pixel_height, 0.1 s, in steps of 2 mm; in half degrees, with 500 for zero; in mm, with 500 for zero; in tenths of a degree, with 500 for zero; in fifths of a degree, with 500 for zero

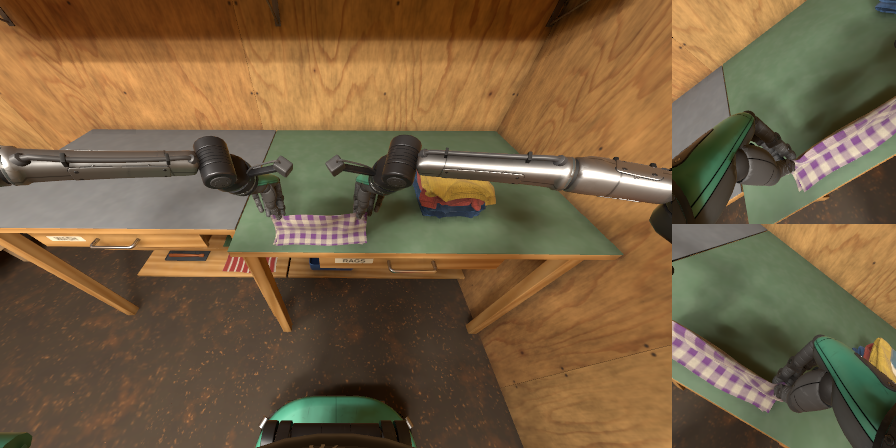R 57 391 398, -13 99 -7, -6 6 100, 0, tips 14 41 124, 21 51 126, 5 51 125, -13 47 122, -28 49 110. L -143 393 399, 13 99 -8, -7 -7 -100, 0, tips 15 -41 125, 22 -52 126, 4 -52 125, -13 -47 122, -28 -49 109. Base. Head 0 40. Camera 1294, 0 74 68, 100 0 0

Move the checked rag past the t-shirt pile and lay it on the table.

R357211446497500501500t505531484i498480491m500492496r500500500l500500500 L279212445497500500501t504467483i497521491m500508496r500499500l500500500 B500500500
